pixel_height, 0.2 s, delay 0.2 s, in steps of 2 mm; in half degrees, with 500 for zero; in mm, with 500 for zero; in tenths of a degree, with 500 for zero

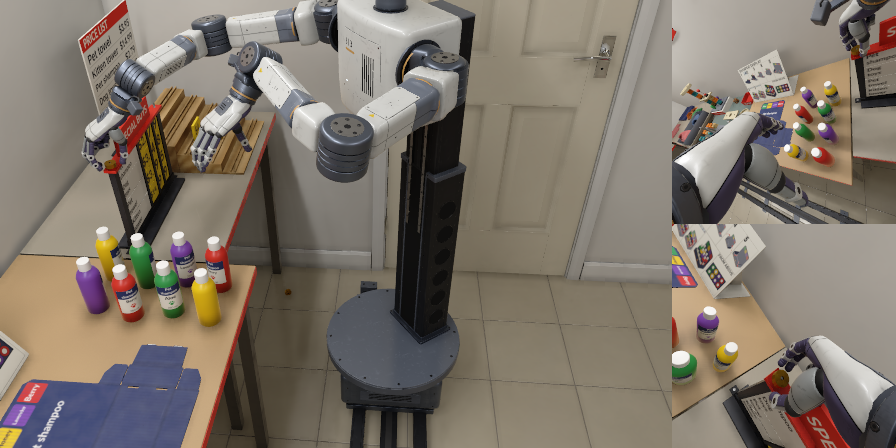R -579 800 1310, 0 100 0, -93 0 -37, 41, tips 15 19 124, 23 75 125, 6 74 125, -10 41 65, -22 39 59. L -266 707 1180, 0 100 0, 86 0 52, 96, tips 15 12 123, 21 -106 124, 4 -106 125, -13 -107 122, -28 -104 102. Base. Camera 1855, -1 61 79, 100 2 0

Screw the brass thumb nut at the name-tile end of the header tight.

R109161527500431500500t500500500i500500500m500500500r500499501l501500501 L222154574 B500500500
